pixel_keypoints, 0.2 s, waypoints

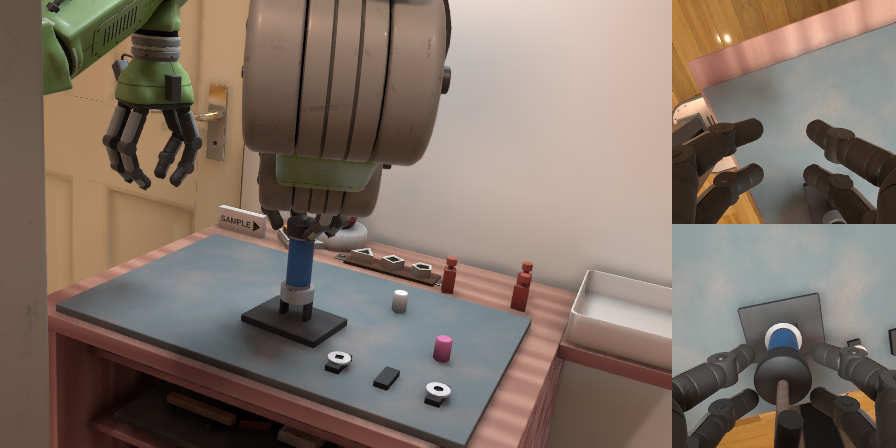R -39 -2 897, -10 95 31, 76 27 -59, 39, tips 18 -27 147, 18 28 147, -18 27 147, -18 -27 146. L -240 -66 954, -10 95 31, 70 -15 69, 30, tips 19 23 146, 18 -23 147, -18 -23 146, -18 23 147. Base. Camera 429, 10 -95 -31

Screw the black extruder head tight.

R477353500451487498484506501t500503500i500497500m500497500r500503500 L320287500335421501298427498t500501500i500500500m500500500r500499499 B499500500
